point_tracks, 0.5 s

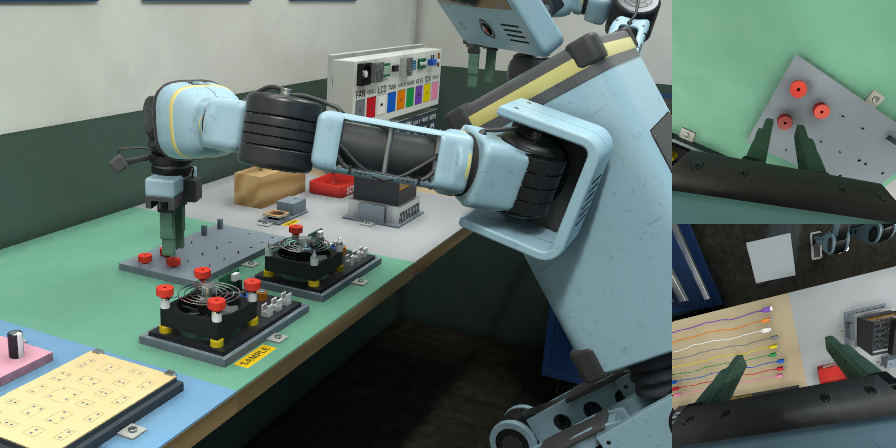R 328 -327 1853, -4 96 28, -46 23 -86, 110. L -265 33 1335, -4 96 28, 17 -27 95, 31. Base. Camera 470, 4 -96 -28
0: (484.7, 24.2, 1.819)
1: (488.5, 76.4, 1.909)
2: (470.8, 81.1, 1.797)
10: (170.9, 171.4, 1.301)
11: (177.8, 238.8, 1.359)
12: (166.7, 247.9, 1.311)
base: (0.000, 0.000, 0.000)

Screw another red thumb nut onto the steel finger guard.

0: (484.8, 24.2, 1.819)
1: (488.5, 76.3, 1.909)
2: (470.9, 81.1, 1.797)
10: (170.9, 176.7, 1.304)
11: (177.8, 243.7, 1.362)
12: (166.6, 253.0, 1.314)
